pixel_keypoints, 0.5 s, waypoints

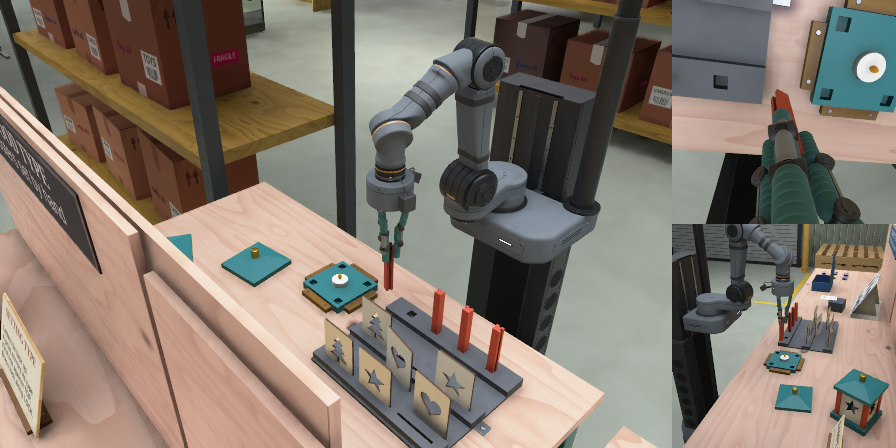R 120 64 1297, 4 84 55, -100 4 1, 19. Base. Camera 914, -3 -84 -54

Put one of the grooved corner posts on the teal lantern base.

R531457534537524528527520537 B500500500
